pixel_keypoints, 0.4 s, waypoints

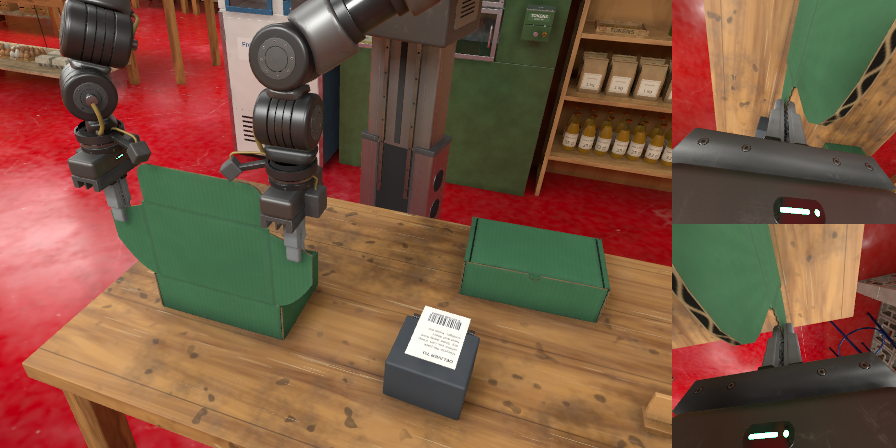R -354 -20 851, 0 82 57, -33 53 -78, 3. L -60 40 763, -1 82 57, 35 -53 77, 3. Base. Camera 665, 1 -83 -56

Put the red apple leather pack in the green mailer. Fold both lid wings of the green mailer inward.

R270382502292476499285484504 L457434503462533500457544505 B500500500
